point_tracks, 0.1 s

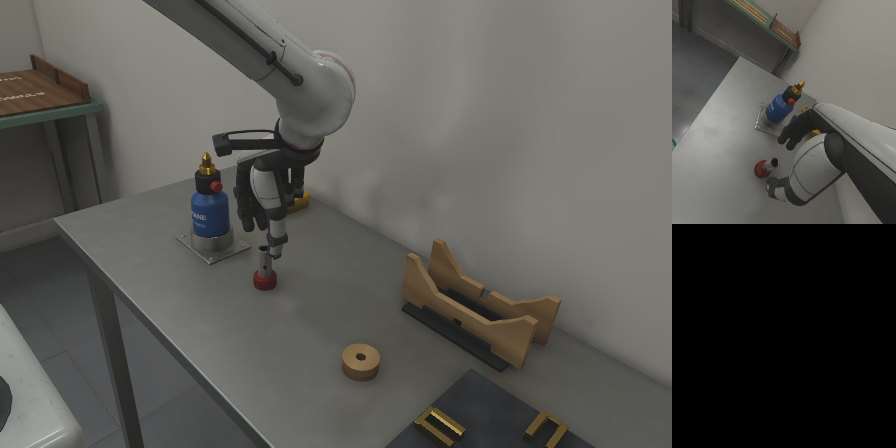R -113 14 818, -5 87 49, -45 -46 76, 66, tips 21 23 176, 34 110 178, 9 110 178, -14 57 93, -31 55 84. Base. Camera 525, 5 -87 -50
0: (262.1, 161.6, 0.759)
1: (273.5, 244.9, 0.785)
2: (254.7, 219.3, 0.851)
3: (0.021, 0.023, 0.176)
4: (0.034, 0.110, 0.178)
5: (0.009, 0.110, 0.178)
6: (-0.014, 0.057, 0.093)
7: (-0.031, 0.055, 0.084)
base: (0.000, 0.000, 0.000)

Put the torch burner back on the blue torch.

0: (261.9, 167.3, 0.763)
1: (272.5, 248.9, 0.792)
2: (255.2, 224.9, 0.853)
3: (0.021, 0.027, 0.176)
4: (0.034, 0.107, 0.178)
5: (0.009, 0.106, 0.178)
7: (-0.030, 0.055, 0.084)
